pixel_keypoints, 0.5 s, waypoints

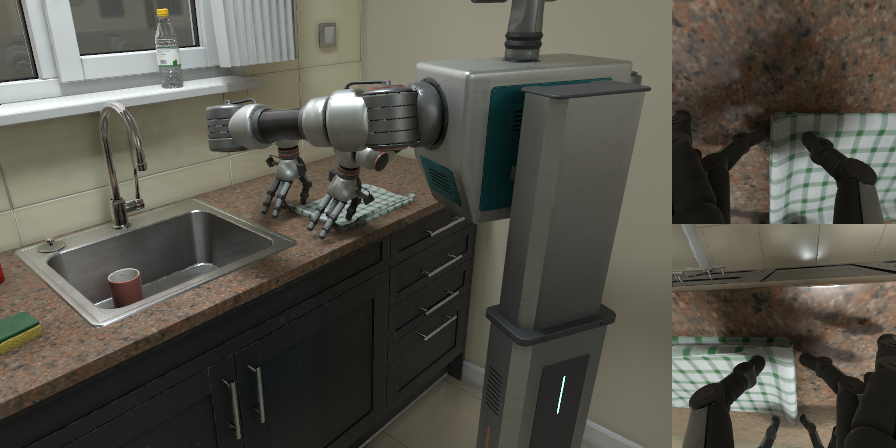R 15 -12 1437, -10 79 61, -68 39 -62, 39, tips 0 -31 145, 23 100 131, 0 25 146, -23 96 134. L -119 -61 1558, 9 88 46, 70 -38 61, 41, tips 0 30 145, 23 -99 132, 0 -29 147, -23 -98 133. Base. Camera 750, -2 -92 -39

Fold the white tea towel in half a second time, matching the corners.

R500434480505483483487497479t500499500i500503497m500505500r500506495 L445408482459459484441472480t500502500i500496497m500498500r500496496 B500500500
